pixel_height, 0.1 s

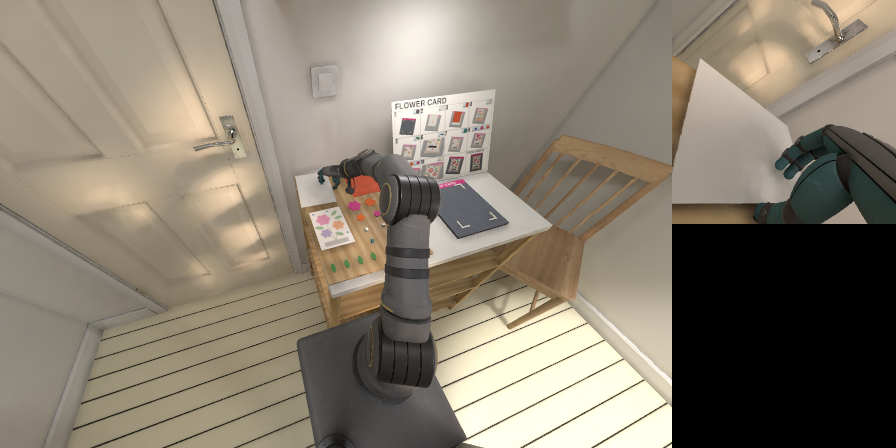R -29 551 657, -14 95 28, -88 -25 41, 36, tips 13 15 104, 18 64 105, 3 64 105. Base. Head -18 50. Camera 579, 0 77 64, 100 0 0

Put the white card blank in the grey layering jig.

R325184028500500500501t500500500i500500500m500500500 B500500500 E501500
